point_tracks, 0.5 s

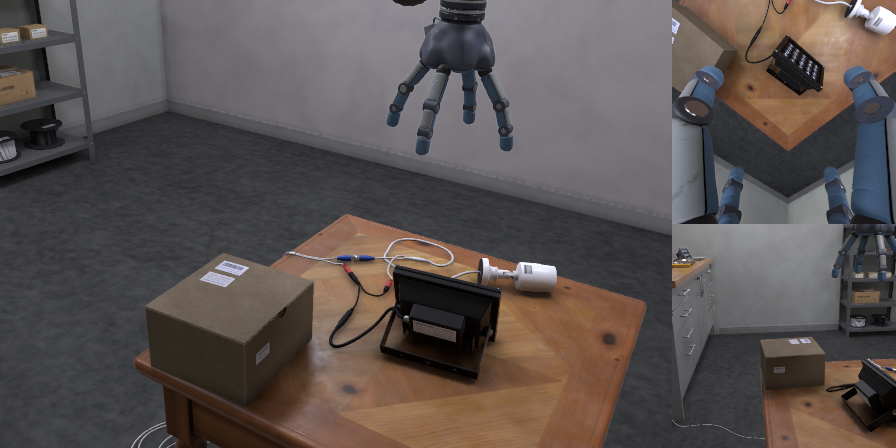R 159 -135 923, -4 90 44, 86 26 -45, 150, tips 0 -86 147, 86 0 147, 0 86 147, -86 0 147. Camera 678, 4 -90 -44
0: (457.4, 42.0, 0.871)
1: (393.1, 117.0, 0.962)
2: (504.9, 140.3, 0.885)
3: (0.000, -0.086, 0.147)
4: (0.086, 0.000, 0.147)
5: (0.000, 0.086, 0.147)
6: (-0.086, 0.000, 0.147)

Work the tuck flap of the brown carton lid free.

0: (452.4, 82.3, 0.895)
1: (390.2, 151.6, 0.985)
2: (498.8, 177.4, 0.909)
